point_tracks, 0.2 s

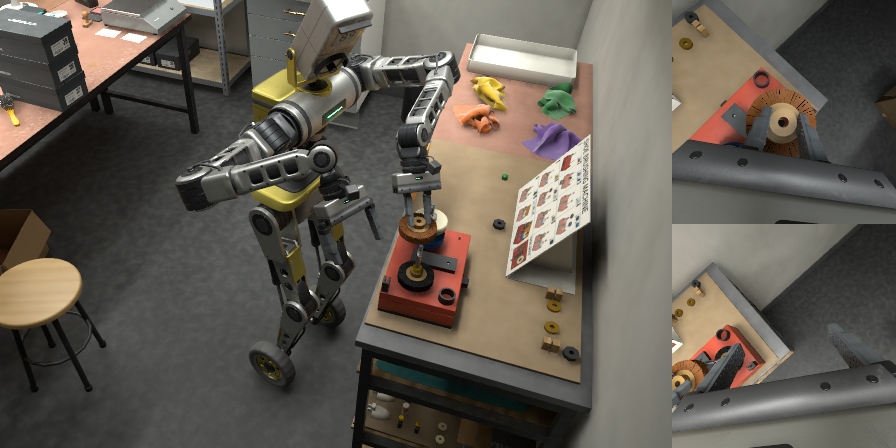R 47 49 1255, 35 90 24, -75 43 -51, 110. L 207 -9 1447, 10 98 15, -97 13 -18, 33. Base. Camera 1232, 3 -74 -67
0: (337.4, 194.6, 1.226)
1: (378.4, 232.5, 1.288)
2: (334.3, 259.4, 1.222)
10: (414.5, 171.2, 1.430)
11: (408.3, 220.7, 1.443)
12: (428.4, 218.0, 1.452)
base: (0.000, 0.000, 0.000)

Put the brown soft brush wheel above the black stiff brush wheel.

0: (337.4, 194.5, 1.226)
1: (378.4, 232.4, 1.288)
2: (334.3, 259.3, 1.222)
10: (417.3, 177.1, 1.414)
11: (417.4, 226.3, 1.429)
12: (425.1, 225.3, 1.432)
